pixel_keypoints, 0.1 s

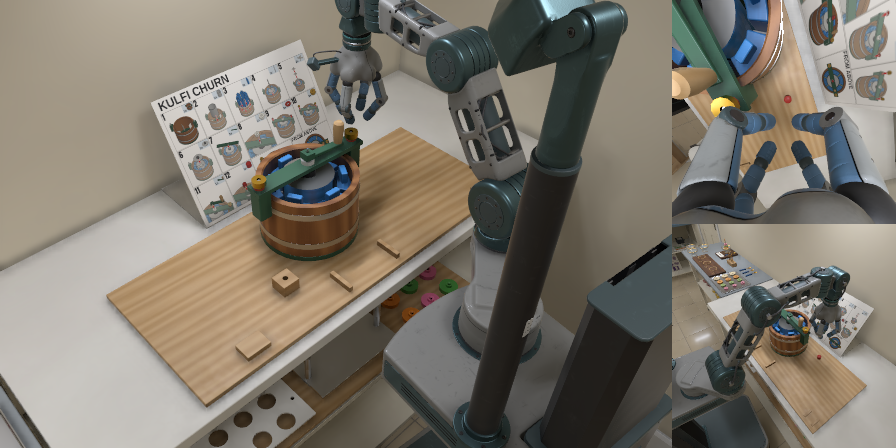R 43 -254 1498, 0 74 67, 40 -61 68, 37, tips 0 -28 157, 27 0 158, 0 28 158, -28 0 157. Base. Camera 1039, 0 -74 -68

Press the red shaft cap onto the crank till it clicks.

R522279533514358531528337532t500500500i501500500m500500500r500500500 B500500500
